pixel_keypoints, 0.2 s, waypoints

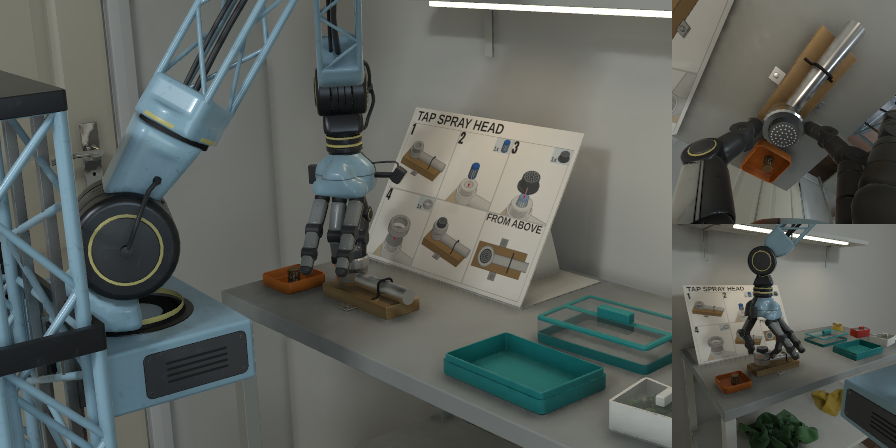R 25 49 1891, 6 96 26, -35 27 -90, 54, tips 0 -41 176, 30 124 157, 0 37 178, -30 124 157. Camera 628, -5 -96 -27

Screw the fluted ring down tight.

R510439500520535496507550504t500522494i500493506m500469490r500492506
